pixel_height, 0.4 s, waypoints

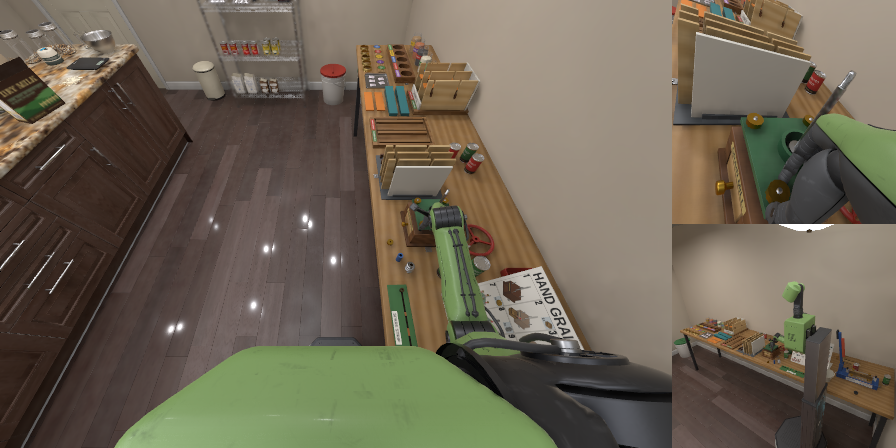R 315 673 426, -12 99 10, 64 0 77, 13, tips 15 27 125, 15 65 126, 7 44 74, -10 40 66. Base. Head 0 58. Camera 803, 0 85 53, 100 0 0

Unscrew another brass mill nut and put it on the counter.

R424222130498497497487t502525492i503479492m500500496r500500496 B500500500
